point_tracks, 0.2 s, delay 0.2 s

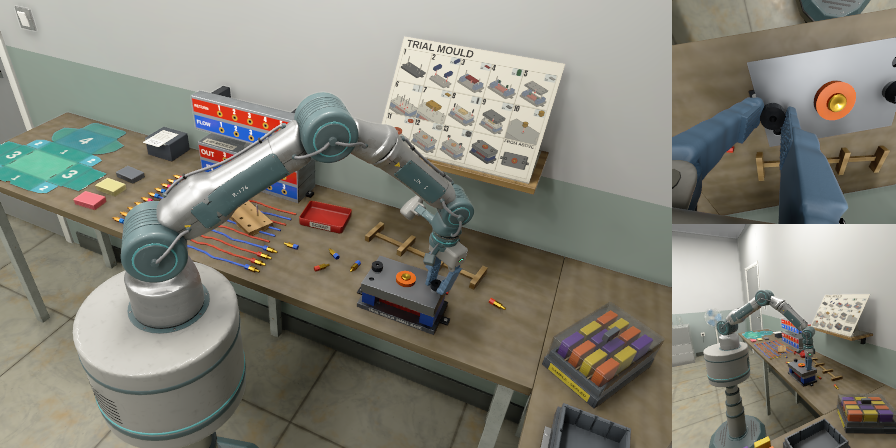R 249 146 1381, -7 75 65, -61 -55 57, 27. Camera 1059, 2 -80 -60
0: (441.3, 245.8, 1.303)
1: (438.6, 285.4, 1.368)
2: (425.6, 274.3, 1.395)

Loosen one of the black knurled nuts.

0: (440.9, 246.0, 1.301)
1: (437.7, 282.7, 1.374)
2: (423.2, 282.1, 1.370)
